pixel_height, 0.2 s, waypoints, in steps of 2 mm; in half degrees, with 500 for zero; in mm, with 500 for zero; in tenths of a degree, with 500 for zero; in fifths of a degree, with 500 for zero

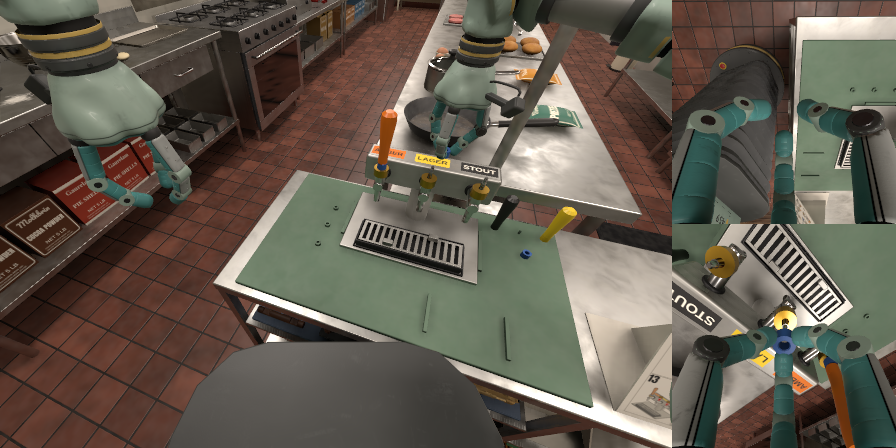R 209 289 453, 0 100 -1, -100 0 8, 15, tips 0 -16 146, 14 8 146, -13 7 146. L -229 236 271, 0 100 0, -17 0 98, 28, tips 0 22 147, 19 -11 146, -19 -11 146. Base. Head 0 48. Camera 1382, 0 75 67, 100 0 0

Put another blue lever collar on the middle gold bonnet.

R435152536501501500485t500507497i490495496m510494495 L161189573500500500499t500500500i499500500m500500500 B500500500
